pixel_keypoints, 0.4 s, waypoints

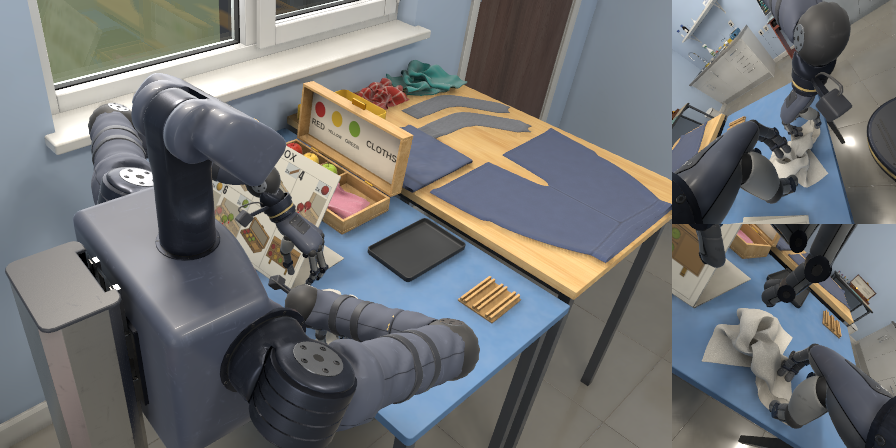R -5 252 1407, -5 78 62, 71 -41 58, 36, tips 15 21 124, 24 72 125, 6 72 125, -10 40 66, -21 39 59. L -75 106 1405, -7 80 60, -90 -31 31, 32, tips 15 -23 124, 24 -71 126, 7 -71 126, -10 -40 66, -21 -39 60. Base. Camera 1061, 7 -80 -60

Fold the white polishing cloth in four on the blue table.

R500616501489683503505666499t500504500i500495500m500495500r500500500l499500500 L466506500453565501476579499t500500500i500500500m500500500r500500499l500500500 B500500500
